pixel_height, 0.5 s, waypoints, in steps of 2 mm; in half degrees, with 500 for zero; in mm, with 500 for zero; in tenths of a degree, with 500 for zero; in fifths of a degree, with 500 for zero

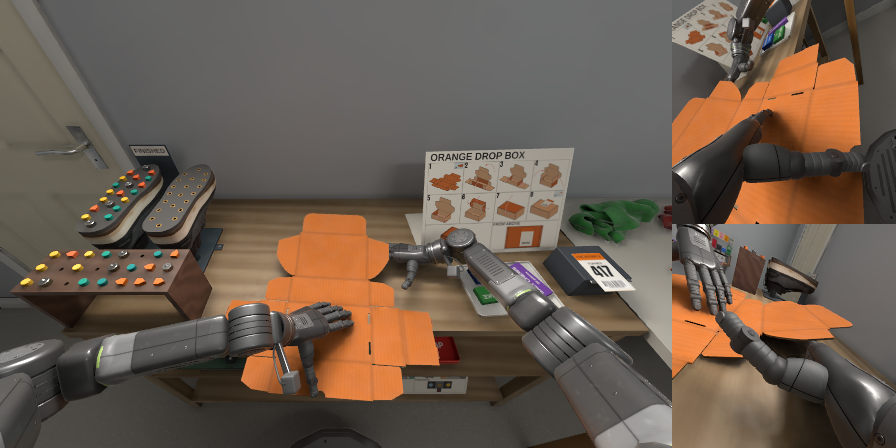R 153 636 445, -41 90 -12, -86 -34 38, 96, tips 120 32 42, 26 150 88, 4 153 102, -18 144 98, -39 125 83. L -50 619 238, -1 100 0, -82 -1 -58, 96, tips 100 3 88, 27 -144 97, 3 -155 99, -18 -145 97, -38 -123 85. Base. Head 0 42. Camera 1408, 0 69 72, 100 0 0

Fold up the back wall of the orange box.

R384283405513493491500i500490513m500500500r501500500l500500500 L319355370522489472500t517488474i499502501m503509511r499501503l500499500 B500500499
